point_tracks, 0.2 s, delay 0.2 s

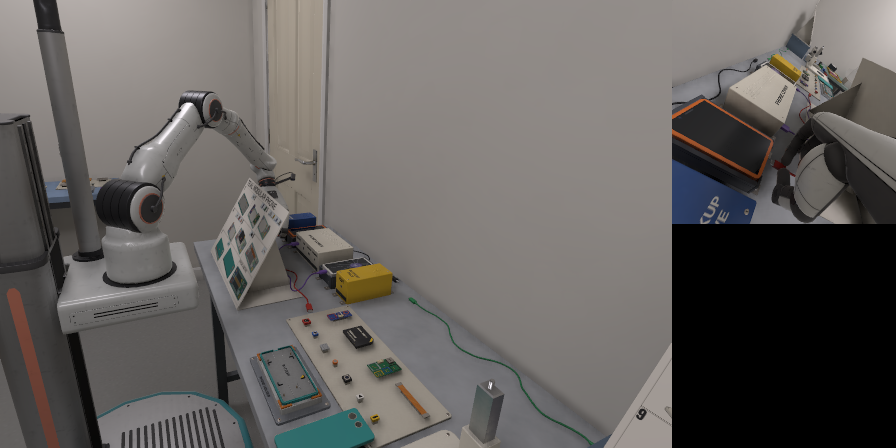R -212 51 1496, -1 95 32, 38 30 -88, 0, tips 24 52 154, 26 80 156, 9 64 89, -15 61 79, -31 59 72. Base. Camera 590, 4 -94 -33
0: (277.9, 206.1, 1.458)
1: (278.3, 235.7, 1.505)
2: (279.7, 237.4, 1.487)
3: (0.024, 0.052, 0.154)
4: (0.026, 0.080, 0.156)
5: (0.009, 0.064, 0.089)
6: (-0.015, 0.061, 0.079)
7: (-0.031, 0.059, 0.072)
base: (0.000, 0.000, 0.000)

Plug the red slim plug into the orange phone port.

0: (278.1, 205.7, 1.458)
1: (278.4, 235.3, 1.506)
2: (279.7, 237.1, 1.488)
3: (0.025, 0.062, 0.150)
4: (0.028, 0.070, 0.150)
6: (-0.015, 0.062, 0.079)
7: (-0.030, 0.059, 0.073)
